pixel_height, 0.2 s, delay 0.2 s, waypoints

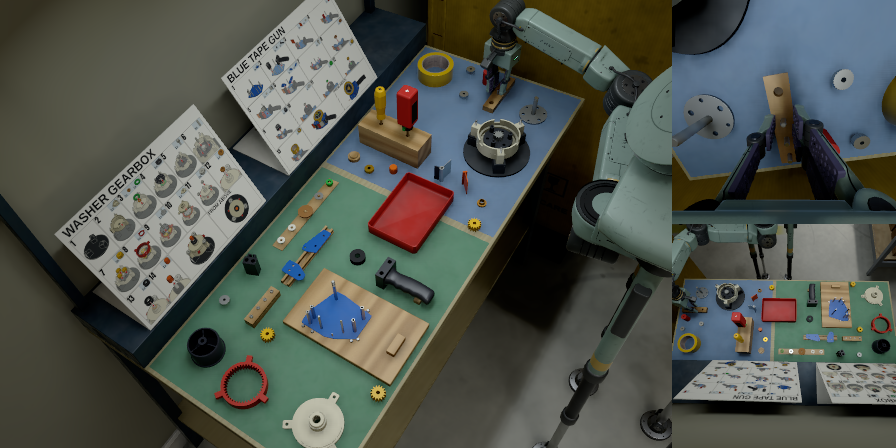R 331 1293 1405, 0 100 0, -72 0 69, 22. Base. Camera 1343, -8 80 59, 100 10 0

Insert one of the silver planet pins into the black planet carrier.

R497087044501501500500 B500500500
